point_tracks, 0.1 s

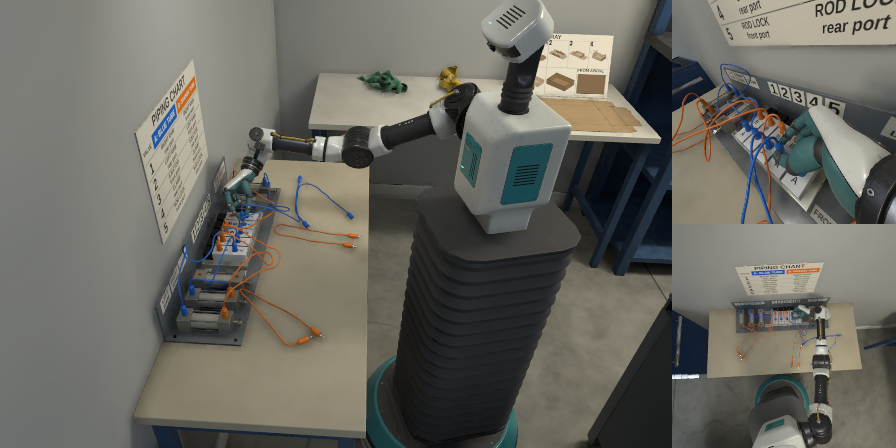R -280 -31 1525, 26 96 -14, -94 21 -29, 2, tips 16 35 124, 16 59 125, 6 45 62, -10 43 56, -22 42 51. Base. Camera 1864, 2 -79 -61
0: (231.7, 174.5, 1.542)
1: (244.6, 211.9, 1.528)
2: (237.2, 213.4, 1.522)
3: (0.016, 0.035, 0.124)
4: (0.016, 0.059, 0.125)
5: (0.006, 0.045, 0.062)
6: (-0.010, 0.043, 0.056)
7: (-0.022, 0.042, 0.051)
base: (0.000, 0.000, 0.000)

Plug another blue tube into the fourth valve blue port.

0: (232.1, 174.6, 1.542)
1: (244.5, 212.1, 1.528)
2: (237.8, 213.5, 1.522)
3: (0.017, 0.045, 0.121)
4: (0.017, 0.050, 0.122)
5: (0.006, 0.046, 0.062)
6: (-0.011, 0.043, 0.056)
7: (-0.022, 0.042, 0.050)
